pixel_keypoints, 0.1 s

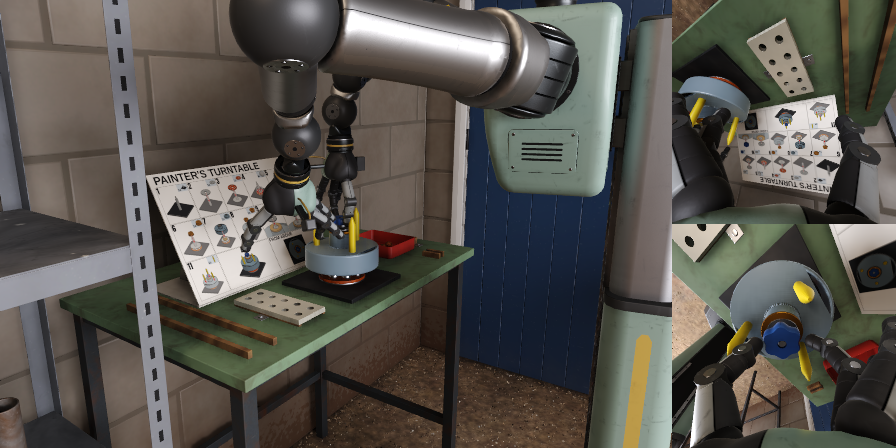R 12 -19 1197, 2 97 24, -36 -22 91, 49, tips 0 -34 145, 23 102 129, 0 33 146, -23 102 129. L -96 27 978, -15 71 69, -92 15 -35, 124, tips 0 72 145, 23 -102 129, 0 -70 146, -23 -102 129. Base. Camera 425, -1 -97 -24

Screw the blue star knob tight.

R503408500509491503500483498t500503500i500501500m500497500r500500500 L453448500t500499499i500500500m500500500r500500500 B500500500
